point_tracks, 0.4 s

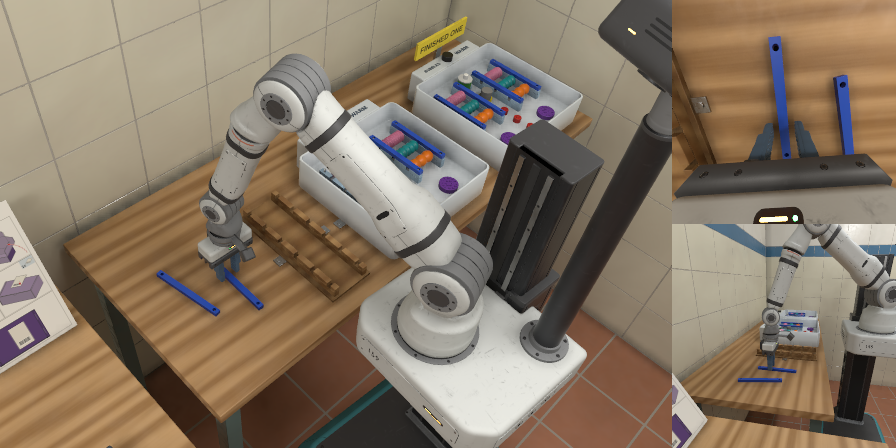R -241 104 1528, -6 66 75, -72 49 -49, 30. Base. Camera 1255, 7 -66 -75
0: (223.8, 235.0, 1.438)
1: (235.7, 264.0, 1.541)
2: (217.9, 275.7, 1.516)
base: (0.000, 0.000, 0.000)

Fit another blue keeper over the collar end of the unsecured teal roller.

0: (224.7, 239.4, 1.448)
1: (236.4, 267.9, 1.550)
2: (218.8, 279.6, 1.526)
